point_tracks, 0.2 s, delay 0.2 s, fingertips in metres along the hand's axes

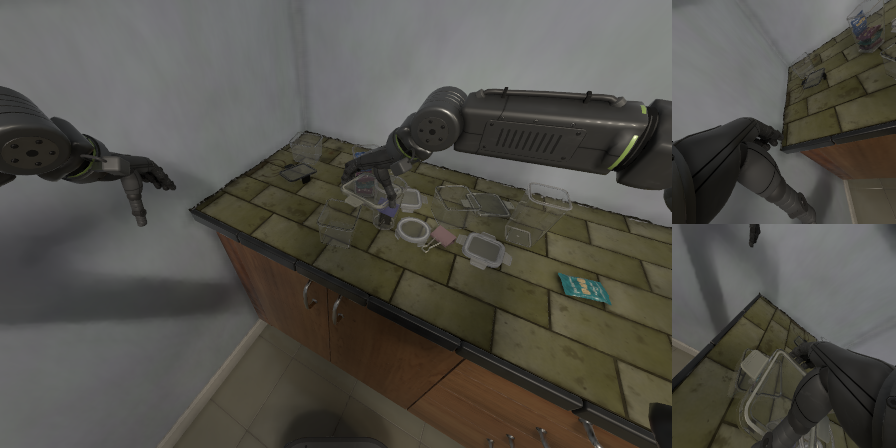R 65 -64 515, -1 71 71, -75 -48 46, 81, tips 12 -20 98, 18 99 98, 3 99 99, -10 99 98, -24 92 82. L -328 -40 453, 0 71 71, 0 71 -71, 81, tips 13 10 103, 18 -89 104, 3 -90 105, -11 -90 102, -24 -88 86. Base. Head 0 45. Camera 486, 0 -71 -71
0: (373.4, 137.3, 0.430)
1: (386.8, 202.8, 0.492)
2: (347.8, 182.6, 0.539)
3 thumb: (0.012, -0.020, 0.098)
4 index: (0.018, 0.099, 0.098)
5 middle: (0.003, 0.099, 0.099)
6 ring: (-0.010, 0.099, 0.098)
7 little: (-0.024, 0.092, 0.082)
10: (114.2, 138.4, 0.368)
11: (140.2, 220.0, 0.417)
12: (168.5, 184.5, 0.488)
13 thumb: (0.013, 0.010, 0.103)
14 index: (0.018, -0.089, 0.104)
15 middle: (0.003, -0.090, 0.105)
16 ring: (-0.011, -0.090, 0.102)
17 little: (-0.024, -0.088, 0.086)
base: (0.000, 0.000, 0.000)
head: (-0.003, 0.782)

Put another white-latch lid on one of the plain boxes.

0: (352.9, 136.1, 0.450)
1: (356.5, 203.7, 0.502)
2: (343.7, 175.6, 0.570)
3 thumb: (0.011, -0.020, 0.098)
4 index: (0.018, 0.095, 0.100)
5 middle: (0.004, 0.096, 0.101)
6 ring: (-0.011, 0.097, 0.098)
10: (114.1, 138.5, 0.368)
11: (140.1, 220.1, 0.417)
12: (168.3, 184.5, 0.488)
